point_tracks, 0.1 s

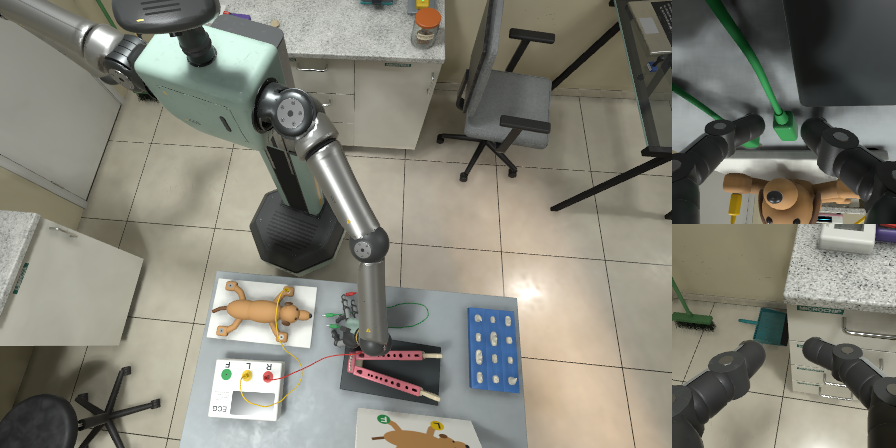R -695 -679 1340, -6 -62 78, 99 -12 -2, 23, tips 0 -21 145, 23 103 129, 0 19 147, -23 102 129. L 4 358 1195, -52 7 85, -35 89 -29, 22, tips 0 20 144, 23 -100 132, 0 -20 147, -23 -103 129. Base. Camera 1263, -4 -33 -94
0: (145.1, 56.2, 1.246)
1: (151.1, 49.3, 1.340)
2: (161.9, 48.0, 1.339)
3: (0.000, -0.021, 0.145)
4: (0.023, 0.103, 0.129)
5: (0.000, 0.019, 0.147)
6: (-0.023, 0.102, 0.129)
10: (355.6, 333.0, 1.093)
11: (333.9, 332.0, 1.189)
12: (338.1, 320.2, 1.202)
13: (0.000, 0.020, 0.144)
14: (0.023, -0.100, 0.132)
15: (0.000, -0.020, 0.147)
16: (-0.023, -0.103, 0.129)
base: (0.000, 0.000, 0.000)

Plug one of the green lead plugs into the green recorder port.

0: (145.2, 56.2, 1.246)
1: (151.2, 49.4, 1.340)
2: (162.0, 48.0, 1.340)
10: (355.5, 332.6, 1.096)
11: (333.8, 331.6, 1.192)
12: (338.2, 319.6, 1.204)
13: (0.000, 0.022, 0.145)
14: (0.023, -0.104, 0.128)
15: (0.000, -0.020, 0.146)
